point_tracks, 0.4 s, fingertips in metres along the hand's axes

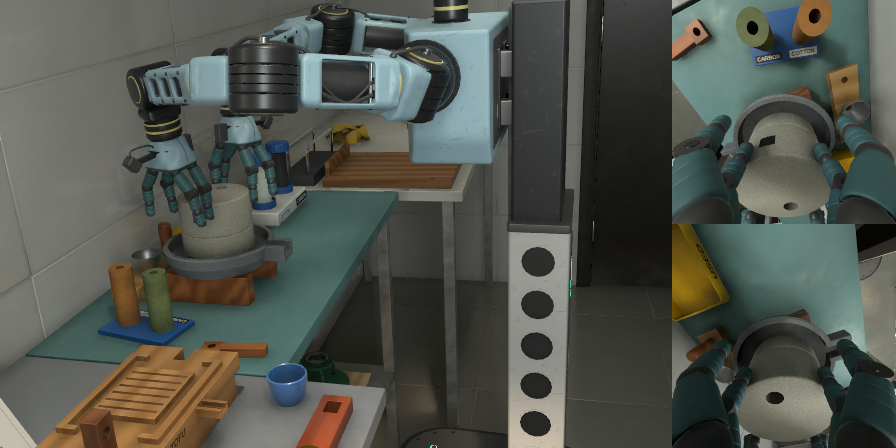R -178 -71 1404, 2 96 28, 81 15 -57, 110, tips 19 -63 131, 19 63 131, -19 47 136, -19 -46 137. L -265 -24 1293, 13 91 40, -81 -14 57, 109, tips 19 63 131, 19 -63 131, -19 -44 137, -19 44 137. Base. Camera 1367, -7 -94 -33
0: (236.1, 121.3, 1.371)
1: (215.1, 181.3, 1.441)
2: (266.0, 189.4, 1.367)
3 thumb: (0.019, -0.063, 0.131)
4 index: (0.019, 0.063, 0.131)
5 middle: (-0.019, 0.047, 0.136)
6 ring: (-0.019, -0.046, 0.137)
10: (166.1, 143.1, 1.245)
11: (156.1, 204.2, 1.330)
12: (207.8, 214.2, 1.256)
13 thumb: (0.019, 0.063, 0.131)
14 index: (0.019, -0.063, 0.131)
15 middle: (-0.019, -0.044, 0.137)
16 ring: (-0.019, 0.044, 0.137)
base: (0.000, 0.000, 0.000)

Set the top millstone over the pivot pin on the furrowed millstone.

0: (236.5, 105.2, 1.364)
1: (215.3, 166.3, 1.435)
2: (266.5, 173.6, 1.360)
5 middle: (-0.019, 0.054, 0.133)
6 ring: (-0.019, -0.051, 0.134)
10: (162.8, 126.9, 1.232)
11: (152.9, 189.6, 1.318)
12: (204.8, 198.9, 1.243)
13 thumb: (0.019, 0.062, 0.132)
15 middle: (-0.019, -0.057, 0.133)
16 ring: (-0.019, 0.053, 0.134)
